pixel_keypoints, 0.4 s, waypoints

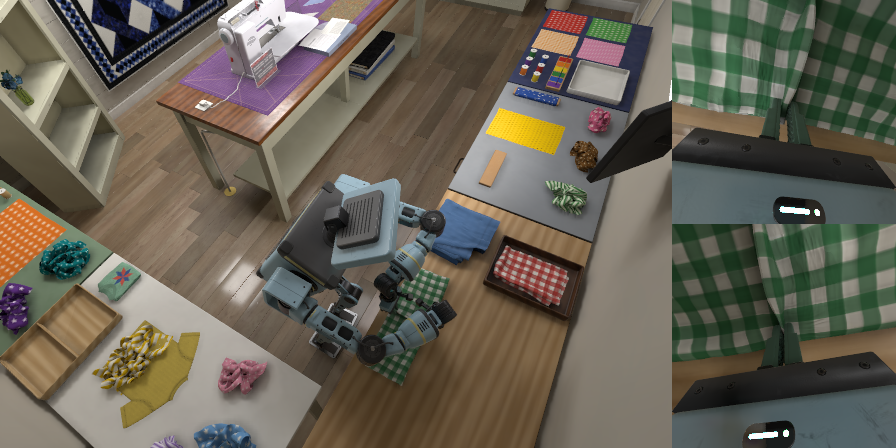R 369 419 1570, -13 46 88, 48 -75 46, 4. L 251 368 1617, 28 64 72, -49 74 -46, 11. Base. Camera 1576, -8 -56 -82

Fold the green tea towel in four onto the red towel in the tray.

R598635490586651489589641492 L552604492557627494559622490 B500500500
